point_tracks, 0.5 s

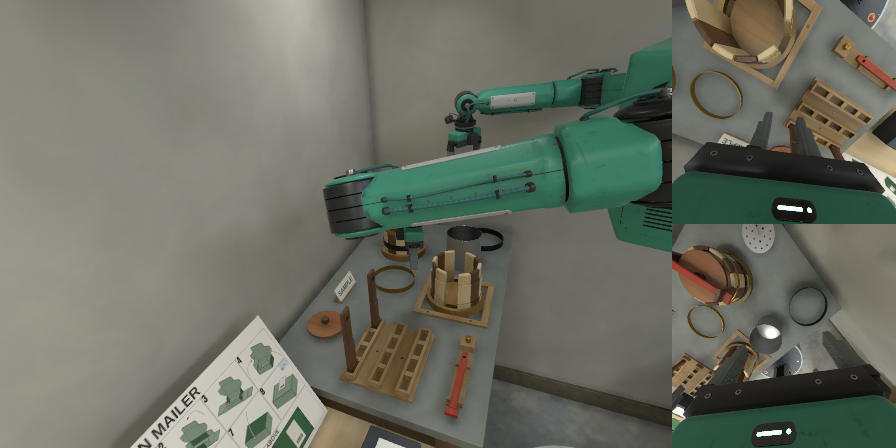R 452 -213 1294, 12 89 44, 86 -32 41, 110. L 217 105 1026, 11 89 44, -11 45 -88, 34. Base. Camera 770, -11 -89 -44
0: (463.9, 129.0, 1.240)
1: (449.2, 167.6, 1.267)
2: (475.4, 158.5, 1.320)
10: (411.6, 222.2, 0.973)
11: (413.0, 265.5, 1.002)
12: (411.6, 255.2, 1.050)
base: (0.000, 0.000, 0.000)

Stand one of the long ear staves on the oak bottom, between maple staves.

0: (464.0, 129.0, 1.240)
1: (449.3, 167.6, 1.267)
2: (475.5, 158.4, 1.320)
10: (379.1, 218.5, 0.937)
11: (389.5, 261.5, 0.971)
12: (374.3, 255.2, 1.008)
